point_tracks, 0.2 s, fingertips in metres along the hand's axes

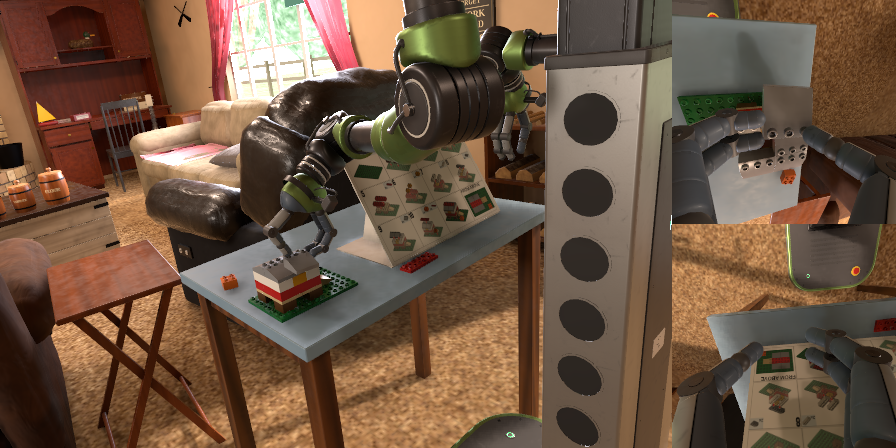R 409 -170 1130, 13 94 33, -75 31 -58, 42, tips 0 -30 145, 12 30 146, -12 29 147. L -69 60 914, -10 98 19, -81 3 -58, 34, tips 0 26 129, 12 -25 131, -12 -25 131. Base. Camera 462, -13 -94 -33
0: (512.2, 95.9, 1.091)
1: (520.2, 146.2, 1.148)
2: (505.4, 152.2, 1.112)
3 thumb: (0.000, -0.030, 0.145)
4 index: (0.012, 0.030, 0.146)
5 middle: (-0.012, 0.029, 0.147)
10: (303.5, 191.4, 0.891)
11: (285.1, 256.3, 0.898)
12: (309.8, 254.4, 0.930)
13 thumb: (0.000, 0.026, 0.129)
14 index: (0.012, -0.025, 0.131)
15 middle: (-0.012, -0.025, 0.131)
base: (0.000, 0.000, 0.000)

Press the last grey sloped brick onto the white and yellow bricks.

0: (511.9, 95.9, 1.092)
1: (519.9, 146.2, 1.149)
2: (505.1, 152.2, 1.113)
4 index: (0.012, 0.029, 0.147)
10: (303.7, 180.8, 0.939)
11: (290.8, 242.7, 0.947)
12: (306.9, 241.3, 0.972)
13 thumb: (0.000, 0.017, 0.125)
14 index: (0.012, -0.019, 0.128)
15 middle: (-0.012, -0.019, 0.129)
